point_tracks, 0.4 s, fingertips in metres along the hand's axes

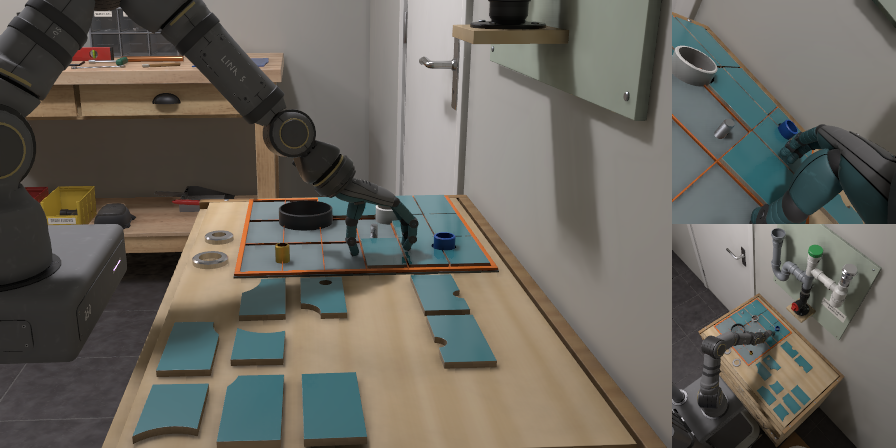R 66 30 1091, 14 93 34, 99 -16 1, 63, tips 12 0 104, 17 75 105, 3 76 105. Base. Camera 406, 0 -95 -31
0: (369.8, 165.4, 1.051)
1: (352.2, 248.0, 1.091)
2: (408.2, 239.1, 1.092)
3 thumb: (0.012, 0.000, 0.104)
4 index: (0.017, 0.075, 0.105)
5 middle: (0.003, 0.076, 0.105)
base: (0.000, 0.000, 0.000)

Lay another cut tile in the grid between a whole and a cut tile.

0: (371.4, 137.2, 1.042)
1: (353.9, 219.3, 1.090)
2: (408.1, 217.4, 1.066)
3 thumb: (0.013, 0.002, 0.105)
4 index: (0.017, 0.076, 0.105)
5 middle: (0.004, 0.076, 0.105)
